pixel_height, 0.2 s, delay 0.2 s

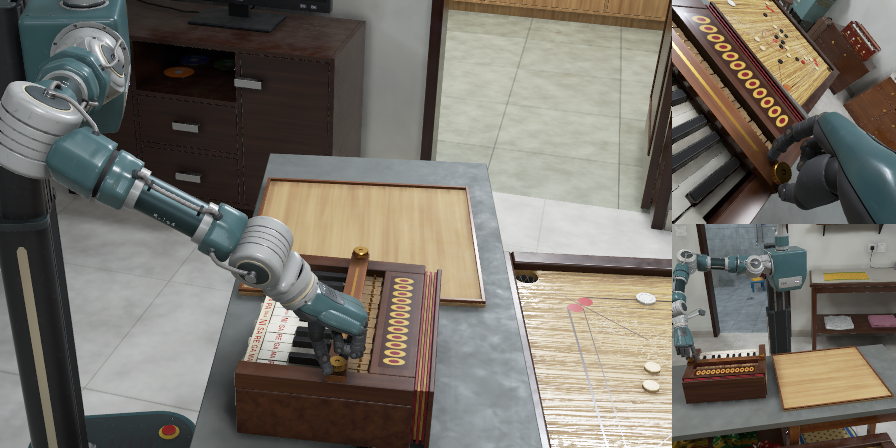R 21 815 1066, 1 100 -1, 98 -1 21, 7, tips 1 31 124, 30 61 126, 6 45 69, -10 42 62, -22 41 56. Base. Camera 960, 1 49 87, 100 -2 0

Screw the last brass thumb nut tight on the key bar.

R335358145500500500493t512512499i492488497m500500499r500500500l500500500 B500500500
